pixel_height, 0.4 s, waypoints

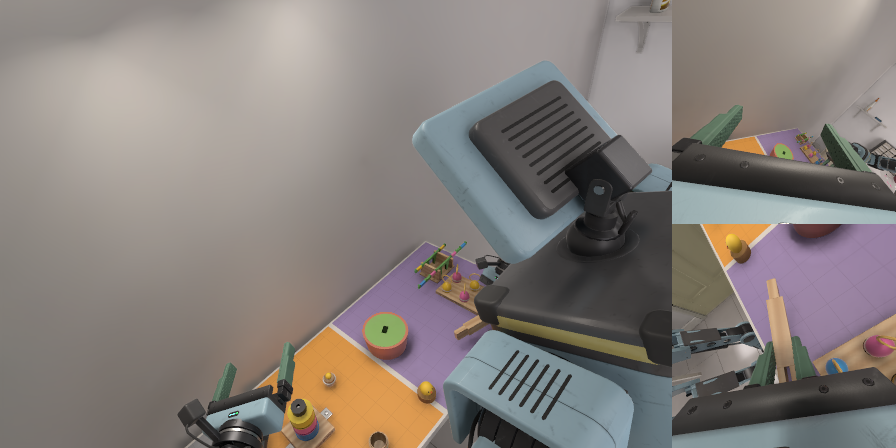R 271 885 717, -46 81 -37, -40 18 90, 22. L -222 555 401, 3 7 100, 94 -34 -1, 110. Base. Camera 951, -9 58 81, 99 16 0

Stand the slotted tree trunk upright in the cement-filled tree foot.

R476312084488526484478 L258361397 B500500500
